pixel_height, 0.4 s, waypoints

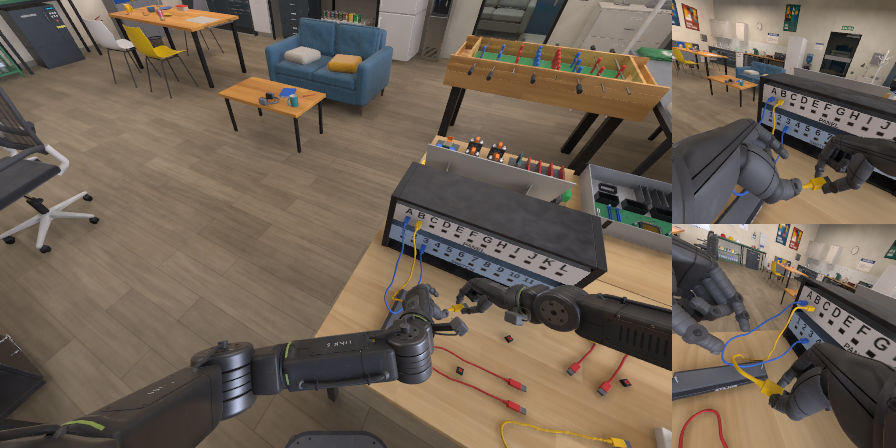R 301 603 278, -36 93 -8, -24 -1 97, 3, tips 14 28 104, 13 49 105, 5 37 53, -8 36 47, -18 35 43. L 227 551 260, 74 64 20, 25 0 -97, 18, tips 12 -19 104, 13 -60 106, 5 -37 62, -9 -34 55, -18 -33 49. Base. Head 0 48. Camera 742, 0 75 67, 100 0 0

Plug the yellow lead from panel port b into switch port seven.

R460303153501490497497t501516494i503483493m500500500r500500500l501499501 L440303189500500499501t500500500i499501500m500500500r500500500l500500499 B500500500
